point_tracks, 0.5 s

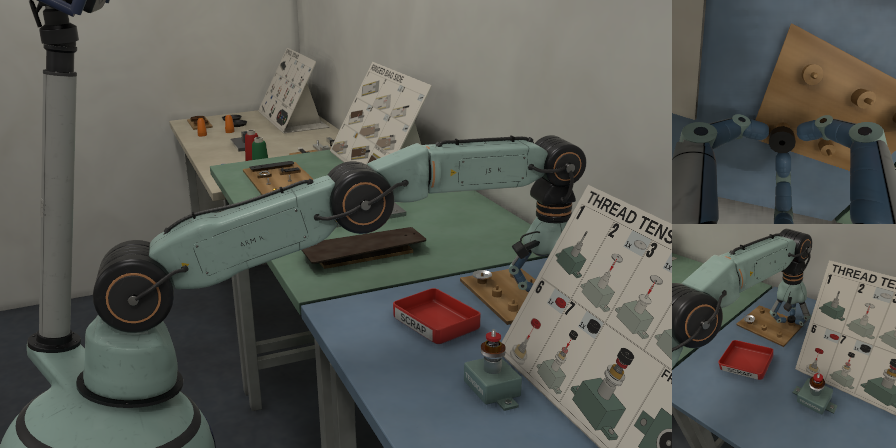R 382 128 1386, 4 93 36, -17 -35 92, 34, tips 0 -27 132, 21 12 132, -21 11 132. Base. Camera 661, -5 -93 -36
0: (551.4, 232.0, 1.343)
1: (553.9, 300.5, 1.361)
2: (541.1, 287.6, 1.411)
3: (0.000, -0.027, 0.132)
4: (0.021, 0.012, 0.132)
5: (-0.021, 0.011, 0.132)
base: (0.000, 0.000, 0.000)

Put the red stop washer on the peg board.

0: (551.4, 227.3, 1.339)
1: (554.1, 296.4, 1.356)
2: (540.8, 283.0, 1.408)
3: (0.000, -0.026, 0.132)
4: (0.023, 0.013, 0.132)
5: (-0.023, 0.013, 0.132)
